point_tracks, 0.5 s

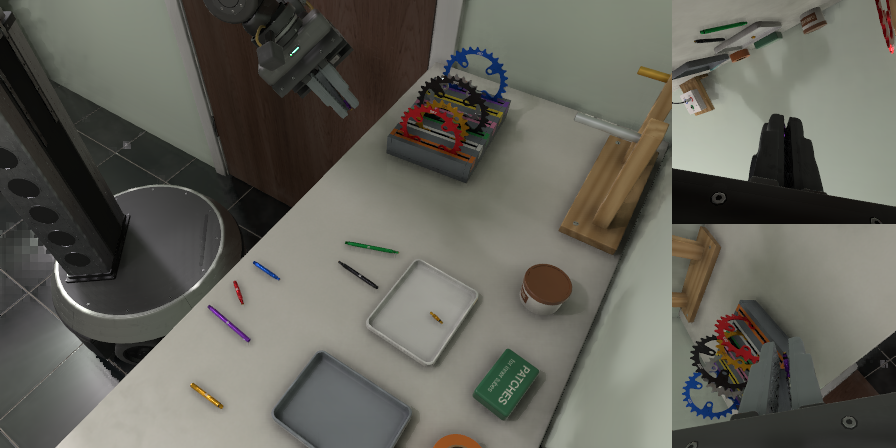R 13 -172 716, 66 60 46, -74 62 26, 10. L 12 -184 740, 49 76 -42, 74 -62 -27, 3. Camera 594, -3 -63 -78
0: (285.4, 38.6, 0.661)
1: (352.1, 95.7, 0.712)
2: (336.3, 110.0, 0.720)
10: (305.9, 49.0, 0.791)
11: (349.2, 93.4, 0.737)
12: (337.6, 104.2, 0.743)

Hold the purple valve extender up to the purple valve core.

0: (283.3, 41.9, 0.651)
1: (351.7, 99.1, 0.702)
2: (334.4, 114.7, 0.710)
10: (306.0, 49.0, 0.791)
11: (348.6, 94.2, 0.737)
12: (338.5, 103.5, 0.743)
